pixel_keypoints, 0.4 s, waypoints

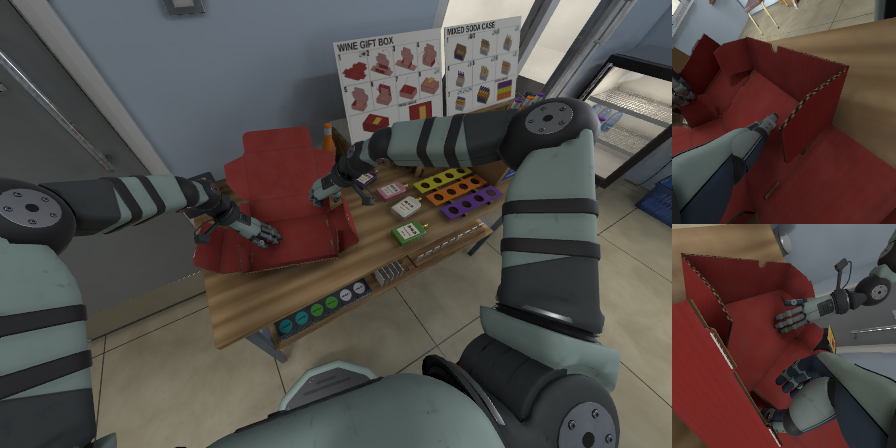R -24 -66 654, 6 27 96, -98 20 1, 32, tips 12 17 105, 18 61 105, 3 62 106, -10 63 102. L -256 58 653, -30 62 72, -93 -4 -36, 26, tips 46 -87 63, 22 -120 81, 4 -131 83, -15 -121 82. Base. Camera 1367, 0 -62 -79

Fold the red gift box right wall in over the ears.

R487433544501456537481463537t500500500i500500500m500499499r500500500 L415491511405530508419530504t500500500i501500500m500506508r500500500 B500500500
